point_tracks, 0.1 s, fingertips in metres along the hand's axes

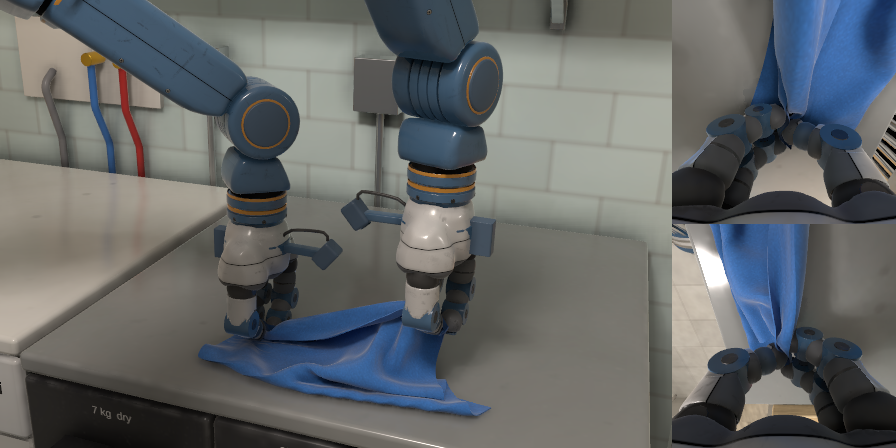R 90 85 735, -2 94 33, 41 -30 86, 0, tips 0 -9 109, 16 8 112, -16 7 112. L -81 104 828, -2 95 32, -33 30 -90, 0, tips 0 10 110, 16 -8 112, -16 -8 112. Camera 1252, 1 -94 -35
0: (439.5, 191.2, 0.694)
1: (428.5, 319.5, 0.726)
2: (435.0, 310.9, 0.743)
3 thumb: (0.000, -0.009, 0.109)
4 index: (0.016, 0.008, 0.112)
5 middle: (-0.016, 0.007, 0.112)
10: (256.1, 213.0, 0.790)
11: (253.1, 326.3, 0.819)
12: (261.0, 318.4, 0.837)
13 thumb: (0.000, 0.010, 0.110)
14 index: (0.016, -0.008, 0.112)
15 middle: (-0.016, -0.008, 0.112)

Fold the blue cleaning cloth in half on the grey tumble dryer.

0: (439.6, 191.6, 0.695)
1: (428.5, 319.8, 0.726)
2: (435.0, 311.1, 0.744)
3 thumb: (0.000, -0.004, 0.105)
4 index: (0.015, 0.004, 0.109)
5 middle: (-0.015, 0.003, 0.109)
10: (256.2, 214.0, 0.790)
11: (253.0, 327.1, 0.820)
12: (260.9, 319.2, 0.838)
13 thumb: (0.000, 0.003, 0.105)
14 index: (0.015, -0.002, 0.108)
15 middle: (-0.015, -0.003, 0.108)
